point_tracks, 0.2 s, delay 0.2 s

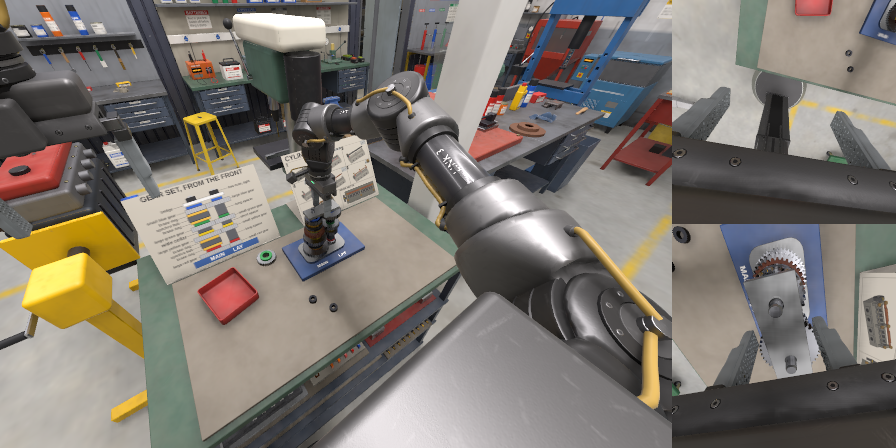R -47 -53 794, 0 73 68, -55 -57 61, 60. L -277 -23 274, 0 73 68, 82 -39 42, 110. Base. Head -35 43. Camera 724, 0 -73 -68
0: (318.9, 174.9, 0.713)
1: (327.0, 213.5, 0.770)
2: (314.3, 200.5, 0.819)
10: (-16.9, 82.5, 0.192)
11: (153.7, 184.0, 0.301)
12: (8.3, 225.5, 0.246)
base: (0.000, 0.000, 0.000)
head: (-0.610, 0.749)

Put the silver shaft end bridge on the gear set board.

0: (319.0, 175.0, 0.714)
1: (324.9, 211.3, 0.779)
2: (316.4, 202.6, 0.812)
10: (-16.5, 82.6, 0.192)
11: (153.8, 183.9, 0.301)
12: (8.6, 225.3, 0.247)
